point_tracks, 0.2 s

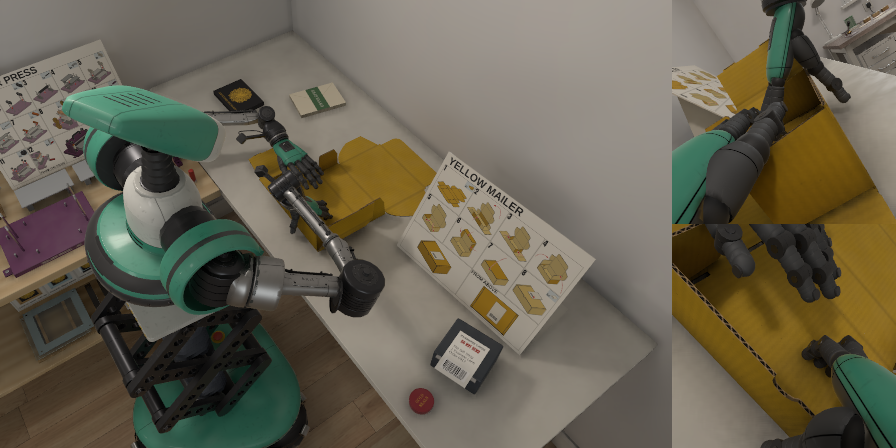R -107 10 1559, -21 75 62, 66 -36 66, 82, tips 16 35 126, 21 132 105, 5 133 104, -12 131 104, -31 125 83. L -120 -110 1672, 21 89 41, -55 -23 80, 30, tips 57 -103 74, 27 -143 97, 4 -153 102, -18 -145 98, -40 -123 85. Base. Camera 2061, -1 -61 -79
0: (303.8, 192.2, 1.484)
1: (282.5, 233.4, 1.525)
2: (308.9, 220.0, 1.593)
3: (0.016, 0.035, 0.126)
4: (0.021, 0.132, 0.105)
5: (0.005, 0.133, 0.104)
6: (-0.012, 0.131, 0.104)
7: (-0.031, 0.125, 0.083)
10: (284.3, 147.3, 1.624)
11: (290.1, 184.2, 1.692)
12: (298.5, 187.3, 1.653)
13: (0.057, -0.103, 0.074)
14: (0.027, -0.143, 0.097)
15: (0.004, -0.153, 0.102)
16: (-0.018, -0.145, 0.098)
17: (-0.040, -0.123, 0.085)
base: (0.000, 0.000, 0.000)

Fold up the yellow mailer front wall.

0: (304.9, 191.9, 1.487)
1: (282.5, 233.0, 1.524)
2: (308.5, 220.8, 1.594)
3: (0.017, 0.035, 0.126)
4: (0.021, 0.131, 0.105)
5: (0.004, 0.132, 0.104)
7: (-0.031, 0.125, 0.084)
10: (283.9, 147.8, 1.625)
11: (290.0, 184.6, 1.694)
12: (298.4, 187.6, 1.654)
13: (0.056, -0.103, 0.075)
14: (0.027, -0.144, 0.096)
15: (0.004, -0.153, 0.103)
